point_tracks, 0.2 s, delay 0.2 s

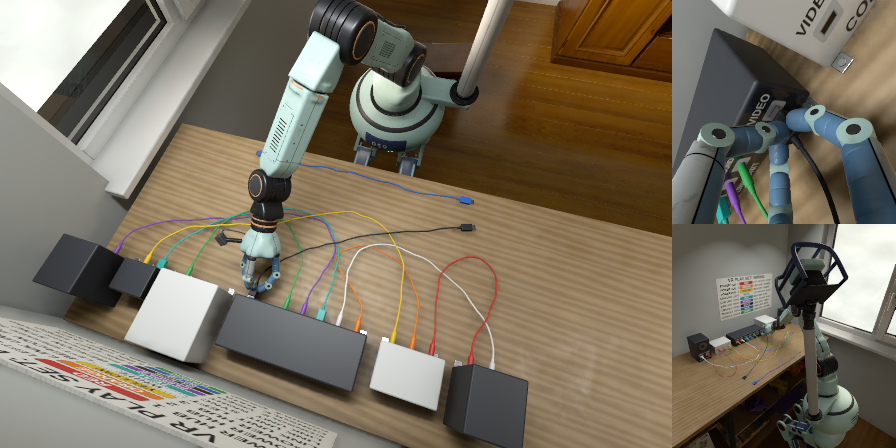R -198 153 846, -20 95 25, 24 -21 95, 5, tips 0 -4 140, 14 3 144, -14 2 144. Base. Camera 1649, -6 -41 -91
0: (260.5, 239.7, 0.816)
1: (251.1, 287.9, 0.834)
2: (255.9, 284.0, 0.858)
3: (0.000, -0.004, 0.140)
4: (0.014, 0.003, 0.144)
5: (-0.014, 0.002, 0.144)
base: (0.000, 0.000, 0.000)

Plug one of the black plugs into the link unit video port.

0: (259.9, 241.5, 0.814)
1: (249.4, 290.7, 0.828)
2: (256.2, 284.9, 0.862)
3: (0.000, -0.002, 0.139)
4: (-0.023, -0.005, 0.115)
5: (0.023, -0.006, 0.115)
